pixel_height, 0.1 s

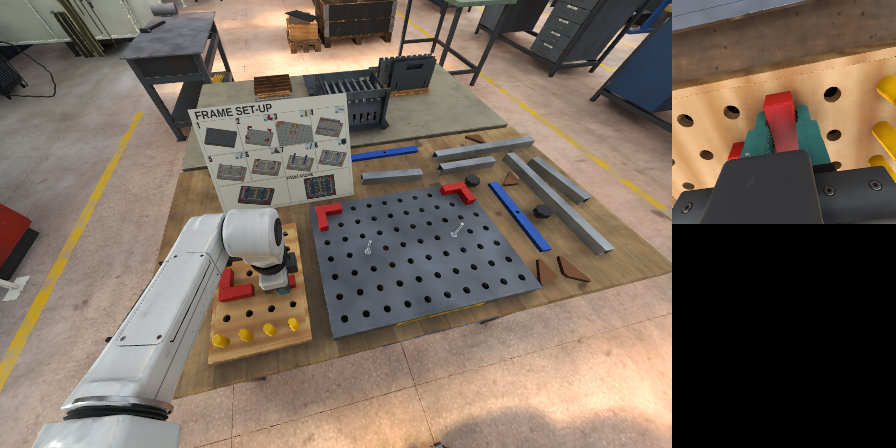R -128 523 193, -1 100 0, 21 0 -98, 25. Base. Head -12 55. Camera 539, 0 82 57, 100 0 0

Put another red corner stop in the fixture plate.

R281281022500500500488 B500500500 E501500
